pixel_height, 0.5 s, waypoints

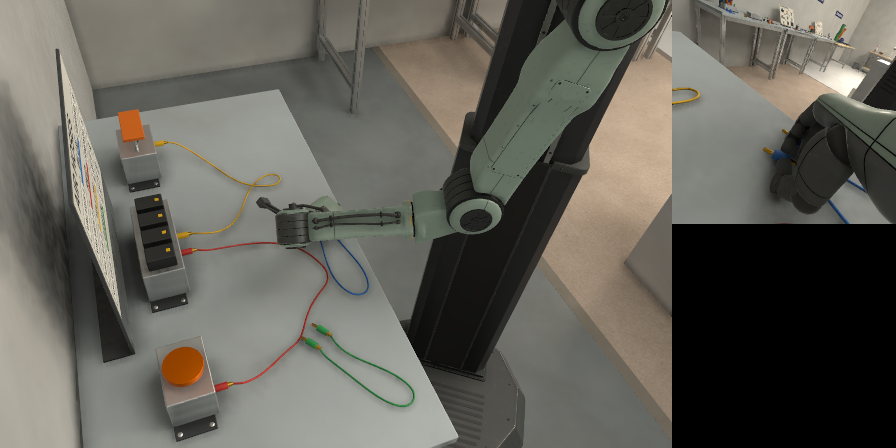R 1 1014 909, -14 94 32, 69 -14 71, 0, tips 22 41 127, 25 67 130, 8 53 86, -14 48 76. Base. Camera 1013, 4 74 67, 100 -5 0

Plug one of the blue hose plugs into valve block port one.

R314223018500500500501t501503500i501496499m500500494r500501494 B500500500
